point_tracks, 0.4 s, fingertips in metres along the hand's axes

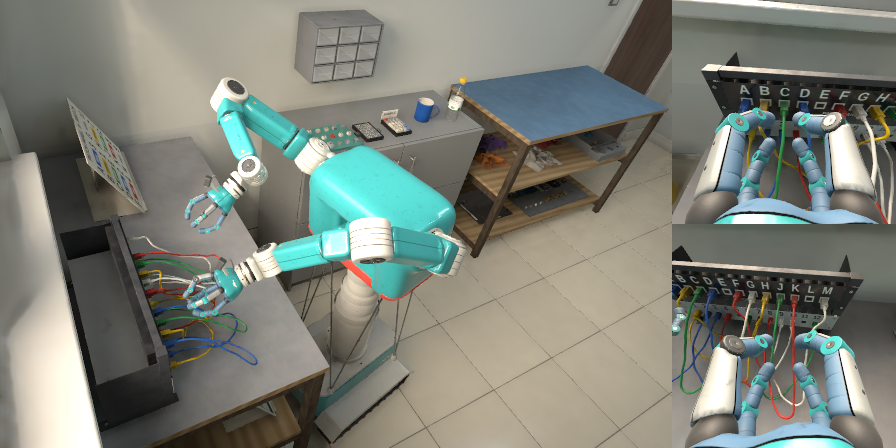R -388 -3 1339, -73 68 -9, -21 -10 97, 36, tips 0 -25 124, 25 0 123, 0 24 123, -24 0 124. L -349 192 1179, -86 47 -20, -44 -88 -18, 32, tips 0 22 123, 22 0 123, 0 -23 123, -23 0 123. Base. Camera 1164, 14 -74 -66
0: (227.1, 192.6, 1.349)
1: (193.9, 222.8, 1.312)
2: (195.5, 220.9, 1.366)
3 thumb: (0.000, -0.025, 0.124)
4 index: (0.025, 0.000, 0.123)
5 middle: (0.000, 0.024, 0.123)
6 ring: (-0.024, 0.000, 0.124)
10: (235.8, 277.5, 1.203)
11: (186.3, 292.9, 1.174)
12: (196.8, 310.9, 1.184)
13 thumb: (0.000, 0.022, 0.123)
14 index: (0.022, 0.000, 0.123)
15 middle: (0.000, -0.023, 0.123)
16 ring: (-0.023, 0.000, 0.123)
base: (0.000, 0.000, 0.000)

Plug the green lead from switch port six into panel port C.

0: (227.3, 192.6, 1.349)
1: (194.0, 222.8, 1.312)
2: (195.6, 220.9, 1.366)
10: (267.8, 267.0, 1.175)
11: (219.6, 283.2, 1.173)
12: (232.1, 302.4, 1.179)
13 thumb: (0.000, 0.025, 0.123)
14 index: (0.025, 0.000, 0.123)
15 middle: (0.000, -0.025, 0.123)
16 ring: (-0.025, 0.000, 0.123)
